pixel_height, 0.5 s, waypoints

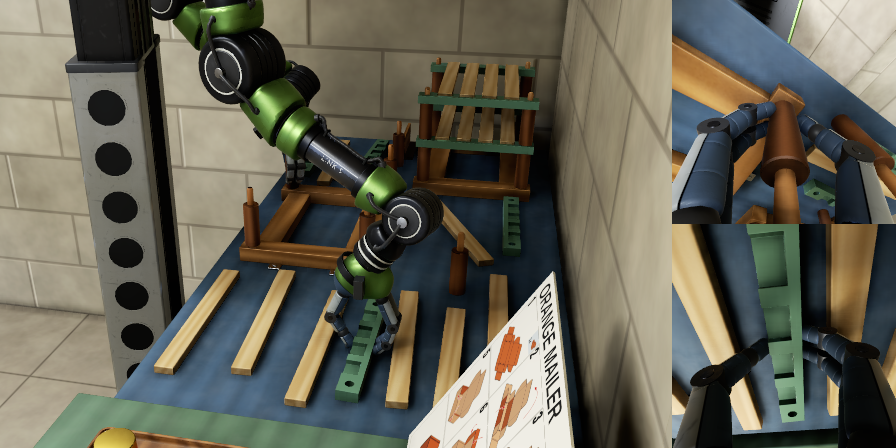R 42 670 992, 0 100 0, 97 0 -22, 28, tips 0 -21 144, 12 24 146, -12 24 146. L -102 628 1603, -1 100 3, -28 -3 96, 20, tips 0 20 144, 12 -17 146, -12 -18 146. Base. Camera 688, 0 43 91, 100 0 0

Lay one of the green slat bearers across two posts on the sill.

R362323045500504499485t500518493i500482494m500483495 L291172064500500500507t500504500i500496500m500496500 B500500500
